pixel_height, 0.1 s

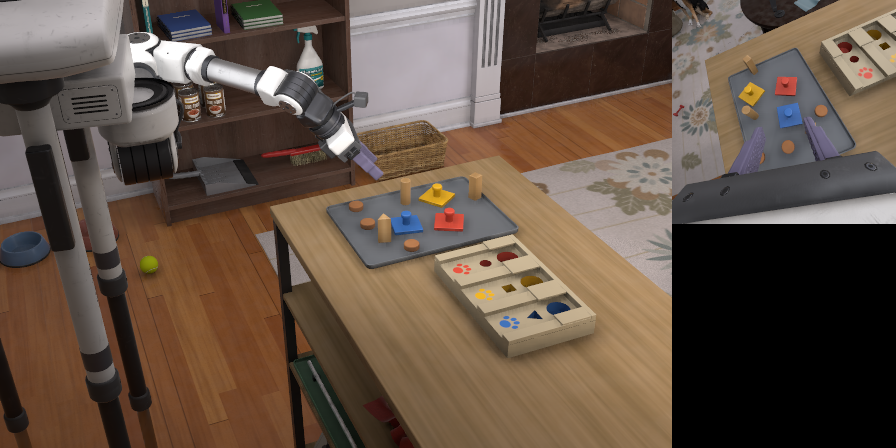R 40 810 1531, 64 77 10, 15 0 -99, 54. Base. Camera 966, -2 53 85, 100 4 0

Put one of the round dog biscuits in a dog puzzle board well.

R368182112501513497500 B500500500
